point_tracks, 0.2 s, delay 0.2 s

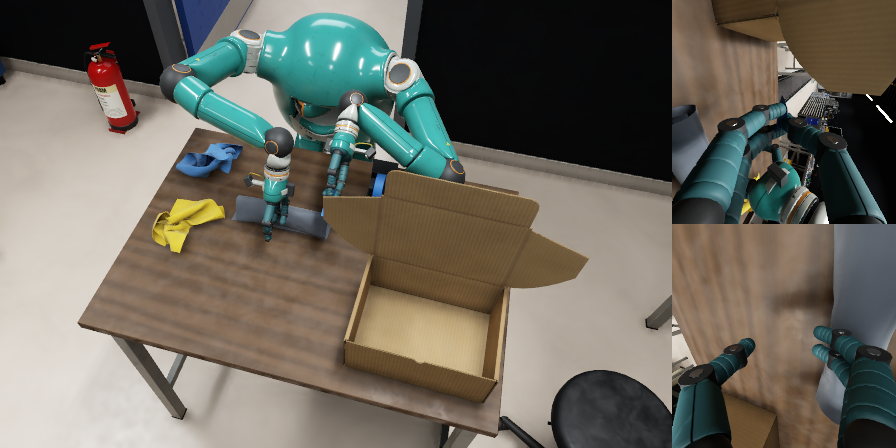R -159 7 1382, -11 84 54, 23 -50 83, 64, tips 0 -41 146, 12 40 147, -12 40 147. L -12 -77 1292, -24 94 -23, -14 -27 -95, 0, tips 0 2 145, 12 -6 147, -12 -2 146. Base. Camera 1184, 1 -60 -80
0: (275.0, 184.6, 1.317)
1: (267.2, 234.3, 1.346)
2: (277.9, 217.5, 1.417)
3: (0.000, -0.041, 0.146)
4: (0.012, 0.040, 0.147)
5: (-0.012, 0.040, 0.147)
10: (341.7, 145.2, 1.320)
11: (329.2, 189.5, 1.282)
12: (330.5, 192.2, 1.301)
13: (0.000, 0.002, 0.145)
14: (0.012, -0.006, 0.147)
15: (-0.012, -0.002, 0.146)
base: (0.000, 0.000, 0.000)

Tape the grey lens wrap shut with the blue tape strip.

0: (274.8, 178.8, 1.304)
1: (267.0, 229.0, 1.333)
2: (277.7, 212.4, 1.403)
3: (0.000, -0.042, 0.146)
10: (341.7, 145.0, 1.319)
11: (329.2, 189.3, 1.282)
12: (330.5, 192.1, 1.301)
13: (0.000, -0.012, 0.138)
14: (0.012, 0.007, 0.142)
15: (-0.012, 0.007, 0.142)
